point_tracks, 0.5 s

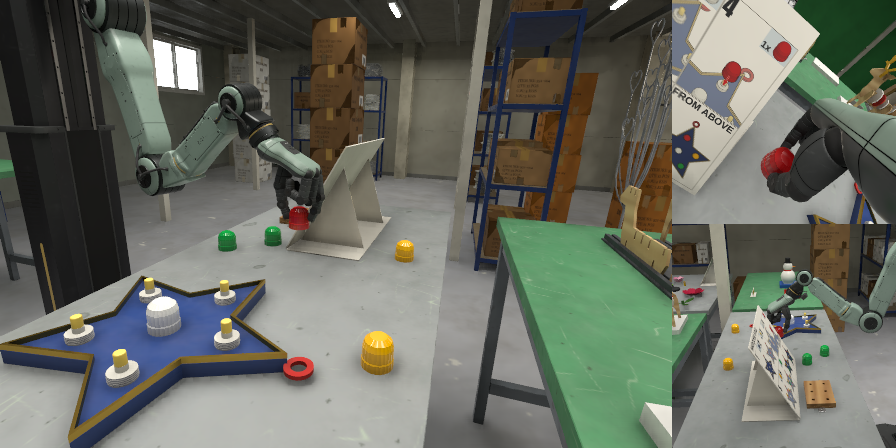R -80 -24 808, -3 96 29, 96 11 -27, 22, tips 20 27 149, 20 84 150, 8 53 77, -13 50 69. Base. Camera 330, 3 -96 -28
0: (298.6, 156.8, 0.774)
1: (289.7, 210.9, 0.814)
2: (307.7, 212.9, 0.803)
3: (0.020, 0.027, 0.149)
4: (0.020, 0.084, 0.150)
5: (0.008, 0.053, 0.077)
6: (-0.013, 0.050, 0.069)
base: (0.000, 0.000, 0.000)

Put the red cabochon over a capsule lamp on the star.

0: (298.6, 155.9, 0.773)
1: (292.8, 210.4, 0.811)
2: (304.7, 211.7, 0.804)
3: (0.020, 0.038, 0.146)
4: (0.021, 0.072, 0.148)
5: (0.008, 0.054, 0.076)
6: (-0.013, 0.052, 0.068)
base: (0.000, 0.000, -0.001)
